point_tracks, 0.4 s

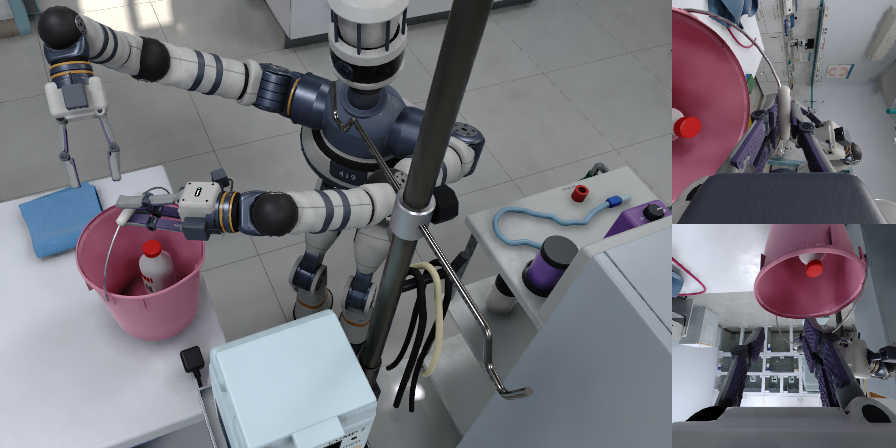R -387 -81 996, 19 98 9, 94 -21 26, 49. L -320 -25 971, -99 -4 15, -8 -66 -75, 13. Camera 1966, 8 -61 -78
0: (76.7, 98.0, 0.985)
1: (70.8, 176.6, 0.986)
2: (116.1, 168.6, 1.005)
10: (203.8, 210.1, 0.953)
11: (126.7, 199.7, 0.958)
12: (133.7, 214.1, 0.983)

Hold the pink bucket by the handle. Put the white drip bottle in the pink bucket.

0: (76.7, 97.7, 0.984)
1: (70.7, 176.4, 0.986)
2: (116.1, 168.4, 1.004)
10: (203.6, 210.1, 0.953)
11: (123.4, 193.4, 0.947)
12: (136.5, 220.0, 0.994)
